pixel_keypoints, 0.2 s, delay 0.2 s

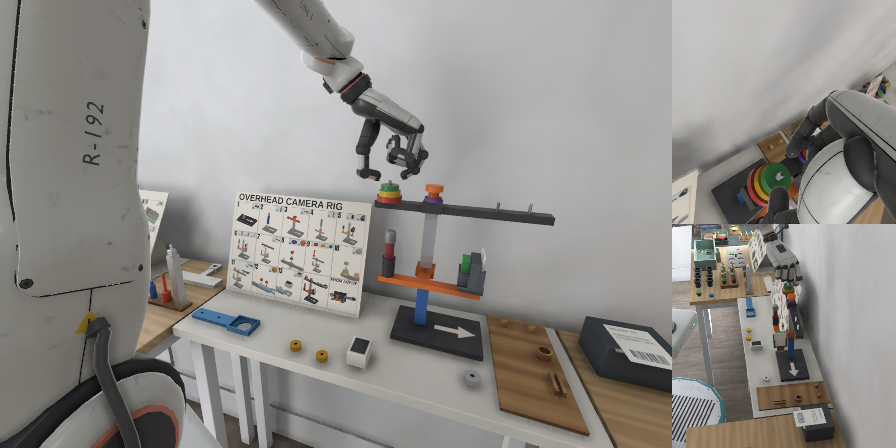R 121 -95 665, 3 94 34, 99 -8 12, 26, tips 23 34 154, 23 100 156, 9 63 93, -14 58 83, -31 58 75. Camera 481, 1 -95 -31

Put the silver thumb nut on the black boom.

R556327484542415484565413485t500499501i500501500m500499512r500500507l501497507
